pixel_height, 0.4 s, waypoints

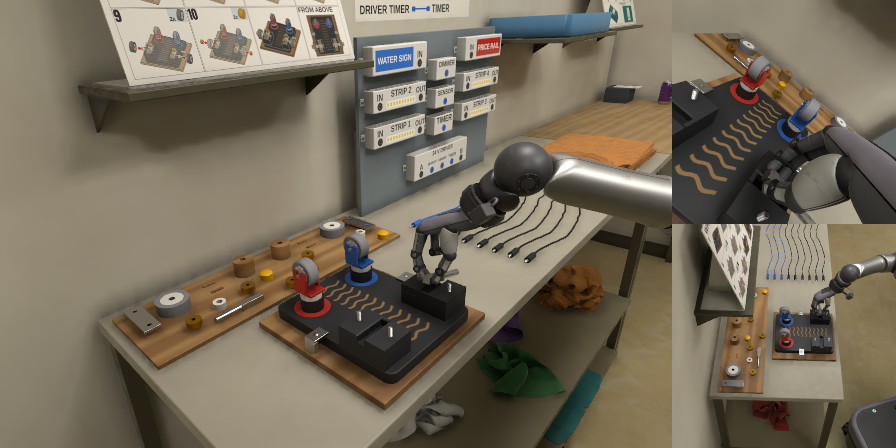R 125 348 588, -16 97 -17, -71 0 71, 7, tips 12 30 104, 20 50 105, 5 50 105, -8 36 47. Base. Camera 426, -2 40 92, 100 5 0

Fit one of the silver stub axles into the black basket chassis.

R430278070500500500493t502518493i499491497m499491495r500500500 B500500500
